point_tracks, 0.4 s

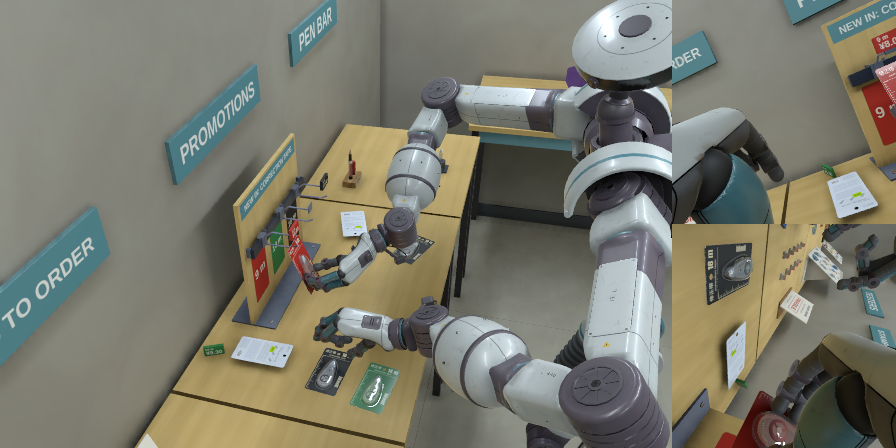R -52 130 1636, -88 17 45, -29 55 -78, 32, tips 21 30 153, 34 82 154, 9 83 154. L 0 270 1407, -45 55 70, 86 47 19, 43, tips 21 -14 153, 21 -101 155, 9 -54 93. Base. Camera 1183, -4 -83 -56
0: (356.0, 266.1, 1.582)
1: (318.2, 266.7, 1.656)
2: (312.0, 278.8, 1.616)
3: (0.021, 0.030, 0.153)
4: (0.034, 0.082, 0.154)
5: (0.009, 0.083, 0.154)
10: (360.8, 319.0, 1.323)
11: (347.2, 348.6, 1.413)
12: (322.9, 336.6, 1.401)
13: (0.021, -0.014, 0.153)
14: (0.021, -0.101, 0.155)
15: (0.009, -0.054, 0.093)
base: (0.000, 0.000, 0.000)

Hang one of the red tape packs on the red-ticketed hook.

0: (347.7, 275.1, 1.605)
1: (307.4, 270.6, 1.664)
2: (302.8, 279.2, 1.635)
3: (0.022, 0.038, 0.152)
4: (0.034, 0.078, 0.154)
5: (0.008, 0.080, 0.154)
10: (360.6, 319.1, 1.323)
11: (347.1, 348.8, 1.414)
12: (322.7, 336.6, 1.401)
14: (0.021, -0.102, 0.155)
15: (0.008, -0.054, 0.093)
